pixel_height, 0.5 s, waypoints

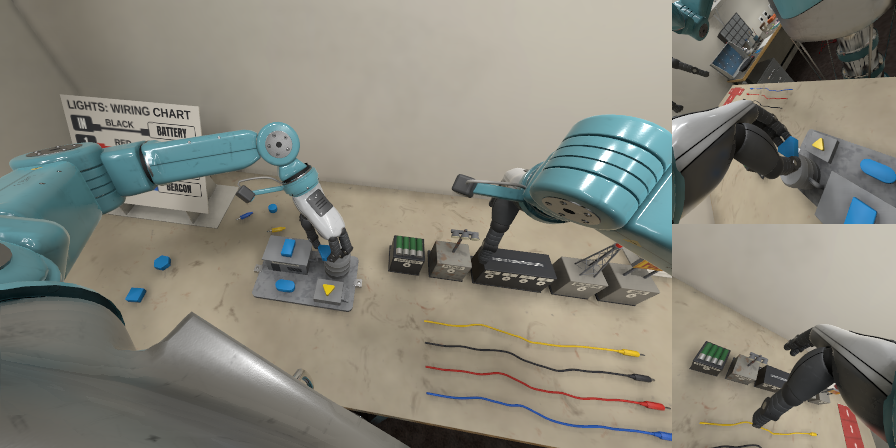R 241 345 268, 0 100 0, 48 0 88, 96, tips 15 -12 123, 21 106 124, 4 106 125. L -22 475 313, 0 100 0, -79 0 62, 26, tips 15 -27 124, 21 -68 125, 4 -68 125. Base. Head 29 52. Camera 608, 0 78 62, 100 0 0

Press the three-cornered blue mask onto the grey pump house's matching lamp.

R491226263 L325275086500505500485t501488497i500507498m500504499 B500500500
